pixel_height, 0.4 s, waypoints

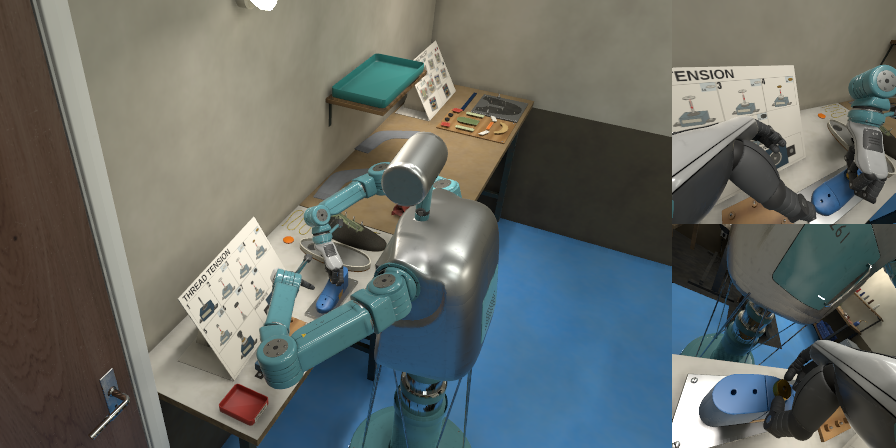R 19 1331 1520, -1 100 -1, 42 0 -91, 15, tips 18 26 107, 17 68 107, 6 43 74. L -90 1218 1383, 49 70 51, 81 -16 -57, 85, tips 15 3 125, 21 -96 125, 4 -96 126. Base. Camera 1405, 1 59 81, 100 -2 0

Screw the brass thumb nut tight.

R333280075501406500501t500500500i500500500m500500500 L296281188500500500501t500501500i500500500m500499500 B500500500
